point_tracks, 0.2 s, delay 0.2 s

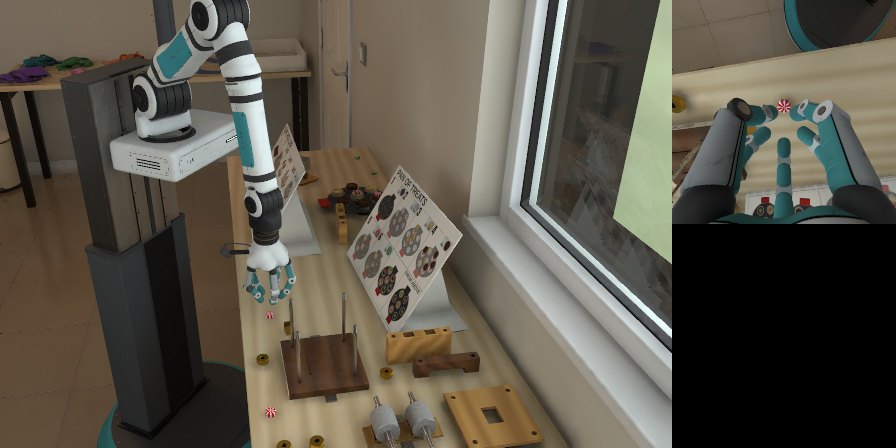R -161 169 1543, 1 89 46, 79 -28 54, 35, tips 0 -26 147, 24 -7 147, 15 20 147, -15 21 147, -24 -8 147. Base. Camera 1773, 0 -89 -46
0: (266.0, 249.6, 1.488)
1: (259.1, 296.4, 1.528)
2: (278.2, 288.6, 1.558)
3: (0.000, -0.026, 0.147)
4: (0.024, -0.007, 0.147)
5: (0.015, 0.020, 0.147)
6: (-0.015, 0.021, 0.147)
7: (-0.024, -0.008, 0.147)
base: (0.000, 0.000, 0.000)

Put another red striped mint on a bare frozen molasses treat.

0: (266.4, 251.7, 1.491)
1: (259.7, 298.3, 1.532)
2: (278.3, 290.7, 1.561)
3: (0.000, -0.025, 0.147)
4: (0.023, -0.007, 0.147)
5: (0.015, 0.019, 0.147)
6: (-0.014, 0.020, 0.147)
7: (-0.023, -0.008, 0.147)
